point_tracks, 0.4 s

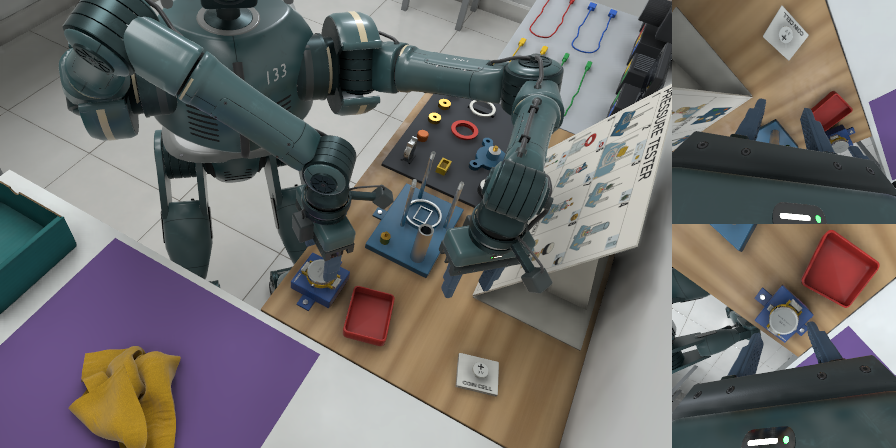R -24 52 879, -8 61 79, 42 74 -53, 62. L 193 90 809, -8 62 78, -97 14 -22, 50. Base. Camera 804, 8 -62 -78
0: (324.5, 207.6, 0.784)
1: (309.7, 235.9, 0.901)
2: (330.4, 275.4, 0.857)
10: (491.1, 234.8, 0.715)
11: (444.3, 287.8, 0.802)
12: (487.8, 279.9, 0.817)
base: (0.000, 0.000, 0.000)

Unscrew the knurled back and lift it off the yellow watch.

0: (326.0, 217.3, 0.802)
1: (311.8, 245.0, 0.917)
2: (331.1, 281.8, 0.876)
10: (491.0, 234.8, 0.715)
11: (444.3, 287.8, 0.801)
12: (487.7, 279.9, 0.816)
